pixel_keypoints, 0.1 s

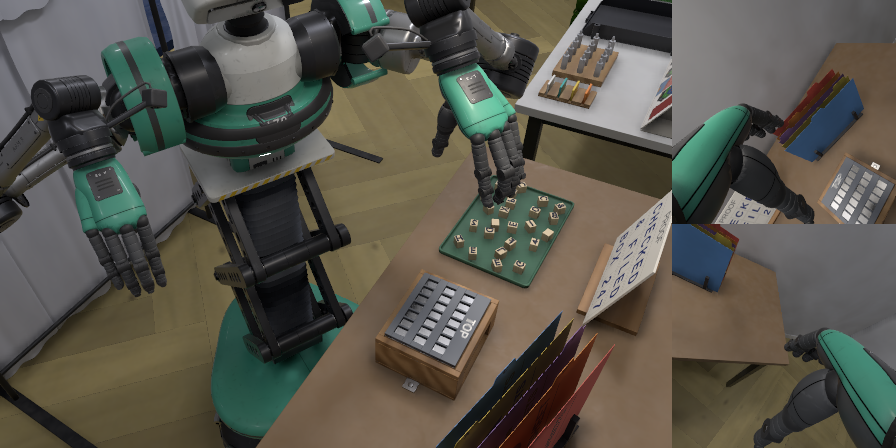R -262 39 822, 5 72 69, 48 59 -65, 96, tips 15 -12 123, 21 106 124, 4 106 125, -13 107 122, -28 104 102. L 170 -69 803, 5 71 70, -48 -60 64, 96, tips 15 12 123, 21 -106 124, 4 -106 125, -13 -107 122, -28 -104 102. Base. Camera 954, -5 -71 -70

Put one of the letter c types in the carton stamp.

R282441500298503500320582500t500500500i500500500m500500500r500500500 L636306500m500503500 B500500500
